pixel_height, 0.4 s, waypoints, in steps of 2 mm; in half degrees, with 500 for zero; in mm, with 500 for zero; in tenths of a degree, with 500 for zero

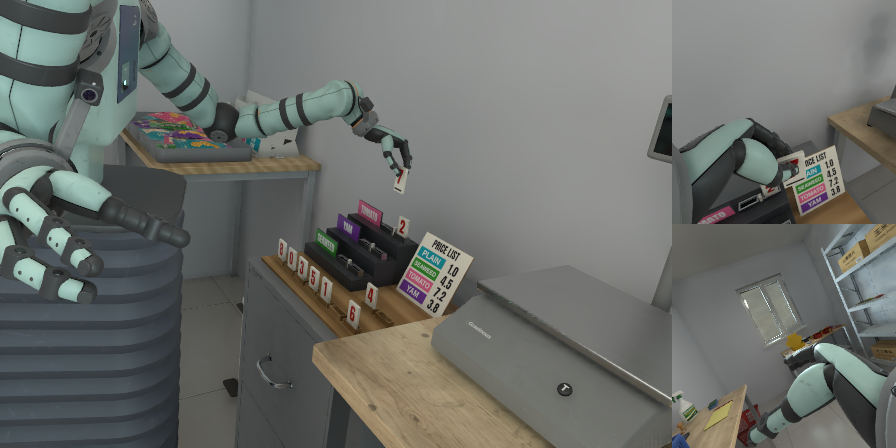R -104 137 298, 94 23 -25, -22 -16 -96, 81, tips 13 -10 103, 18 89 104, 3 90 105. L 173 274 1147, 30 80 -52, -86 0 -51, 2, tips 13 -33 104, 18 -47 105, 3 -48 105. Base. Camera 1276, 4 34 94, 99 -11 0

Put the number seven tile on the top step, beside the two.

R134250569 L395181478500500500498t501491497i499506497m500502499 B500500500
